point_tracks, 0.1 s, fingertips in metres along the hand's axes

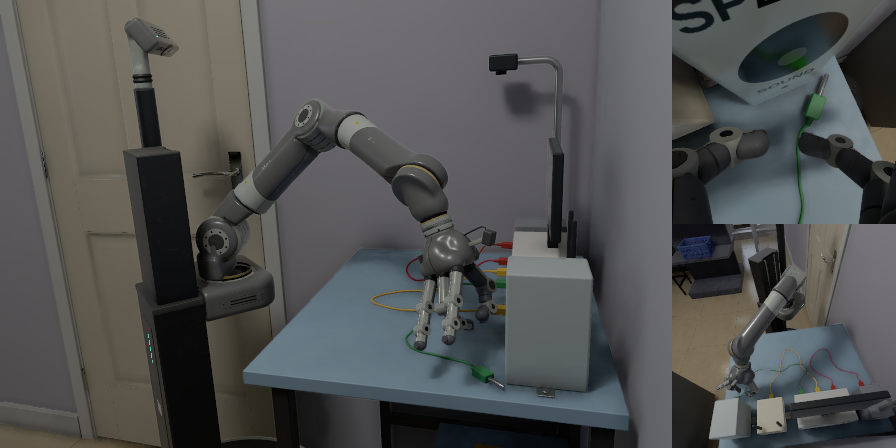R 253 180 1010, 35 93 -11, -70 18 -69, 26, tips 0 -26 157, 30 123 158, 0 23 160, -30 125 157. Camera 505, -6 -97 -24
0: (450.5, 260.6, 1.024)
1: (482.3, 319.3, 1.026)
2: (468.8, 327.1, 0.995)
3 thumb: (0.000, -0.026, 0.157)
4 index: (0.030, 0.123, 0.158)
5 middle: (0.000, 0.023, 0.160)
6 ring: (-0.030, 0.125, 0.157)

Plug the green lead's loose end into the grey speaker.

0: (449.0, 270.2, 1.001)
1: (480.8, 331.8, 0.996)
2: (464.3, 339.1, 0.969)
4 index: (0.030, 0.125, 0.157)
6 ring: (-0.030, 0.125, 0.156)
